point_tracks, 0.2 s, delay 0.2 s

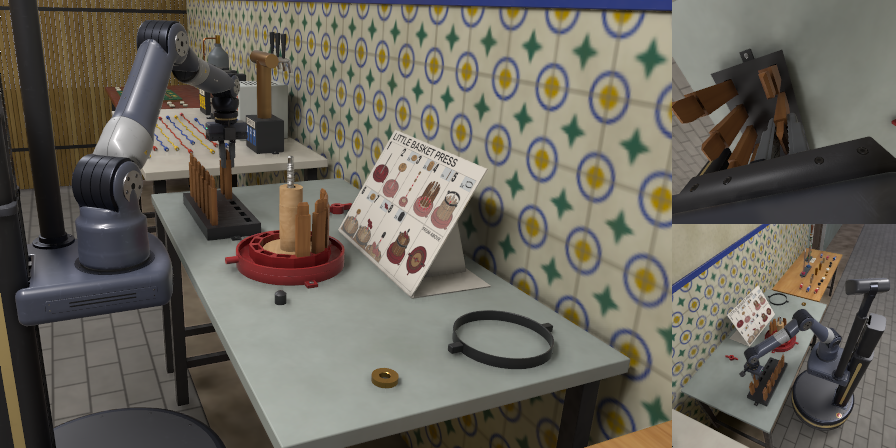R -317 -178 1838, -2 94 33, 92 -11 38, 13. Base. Camera 587, 3 -94 -33
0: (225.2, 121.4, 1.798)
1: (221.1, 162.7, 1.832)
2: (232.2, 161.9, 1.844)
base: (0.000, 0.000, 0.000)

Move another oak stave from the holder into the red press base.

0: (233.4, 116.2, 1.755)
1: (230.2, 158.6, 1.789)
2: (239.2, 157.7, 1.802)
